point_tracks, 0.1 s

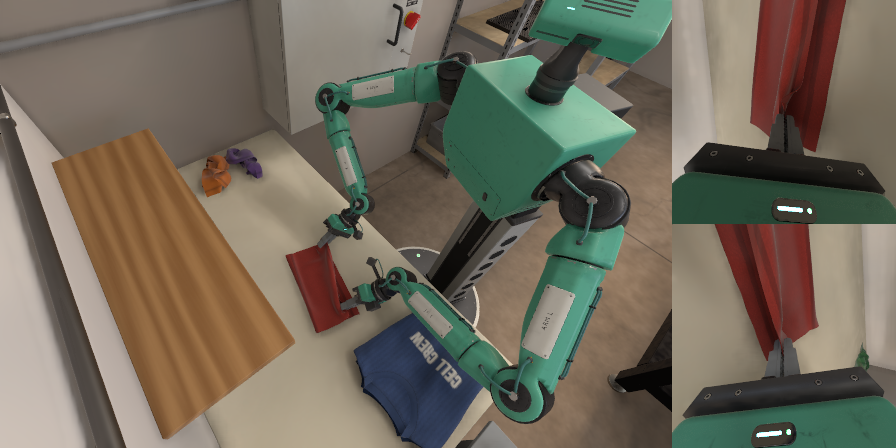R -50 72 1132, -67 66 34, -62 -25 -74, 2. L 31 261 1004, -76 47 46, 61 26 75, 3. Base. Camera 1776, 5 -58 -81
0: (343.7, 220.9, 1.092)
1: (323.0, 243.8, 1.140)
2: (319.0, 242.5, 1.124)
10: (375.6, 291.2, 0.949)
11: (346.7, 305.3, 1.012)
12: (342.6, 304.8, 0.995)
base: (0.000, 0.000, 0.000)

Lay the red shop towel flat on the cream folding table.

0: (343.7, 220.7, 1.093)
1: (324.0, 244.0, 1.145)
2: (317.9, 242.0, 1.120)
10: (375.7, 291.2, 0.949)
11: (348.0, 305.4, 1.017)
12: (341.6, 304.7, 0.991)
